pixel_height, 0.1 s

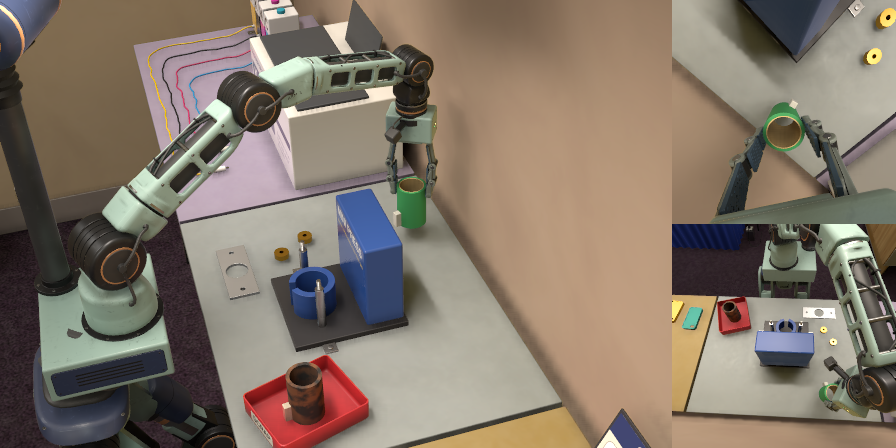R 99 1150 1657, 0 100 -1, -97 0 26, 62. Base. Camera 1279, -3 60 80, 100 5 0

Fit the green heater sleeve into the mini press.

R410164179500503500491 B500500500
